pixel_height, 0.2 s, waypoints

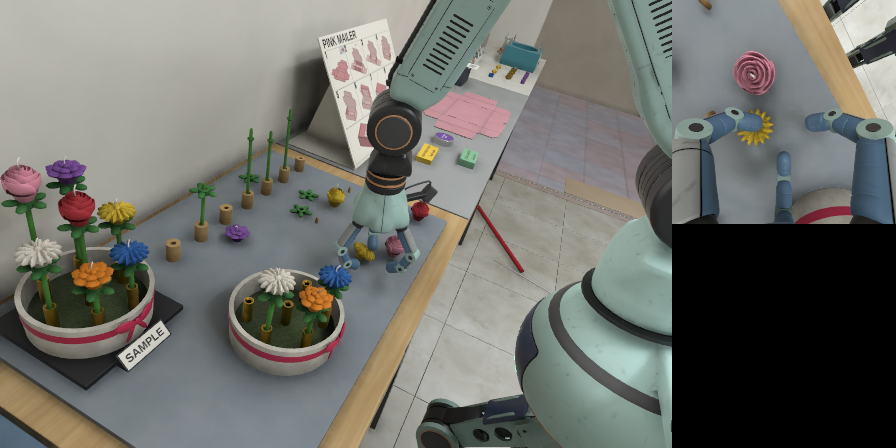R 152 480 623, 11 99 4, -4 4 -100, 52, tips 0 -34 135, 29 17 136, -29 17 136. Base. Camera 512, 10 55 83, 98 -18 0

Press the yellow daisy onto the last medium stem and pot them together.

R369260032500500500501t500501499i500500500m500500500 B500500500
